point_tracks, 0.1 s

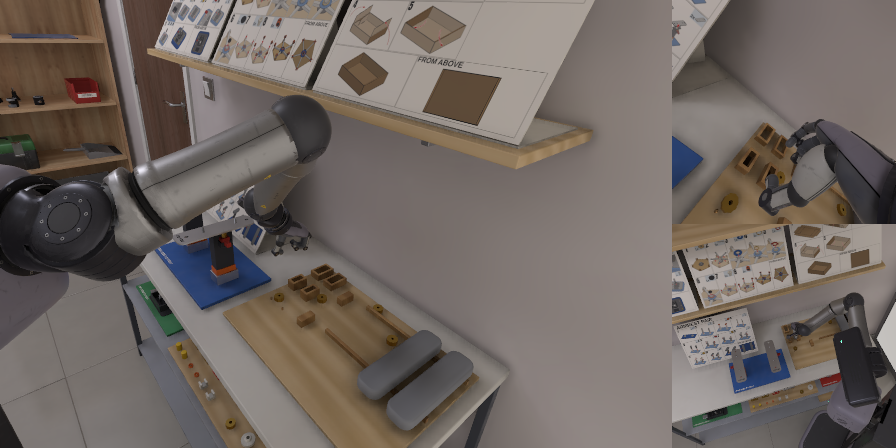R -111 68 953, -16 80 58, 80 -24 55, 28, tips 13 11 91, 13 68 92, 5 37 62, -8 33 55. Base. Camera 655, 5 -88 -47
0: (294.9, 210.8, 0.883)
1: (281.2, 253.3, 0.940)
2: (298.2, 247.9, 0.967)
3: (0.013, 0.011, 0.091)
4: (0.013, 0.068, 0.092)
5: (0.005, 0.037, 0.062)
6: (-0.008, 0.033, 0.055)
base: (0.000, 0.000, 0.000)

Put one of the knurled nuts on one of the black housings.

0: (312.4, 228.6, 0.904)
1: (302.0, 274.3, 0.946)
2: (313.0, 264.5, 0.985)
3: (0.013, 0.010, 0.091)
4: (0.013, 0.069, 0.092)
5: (0.006, 0.037, 0.062)
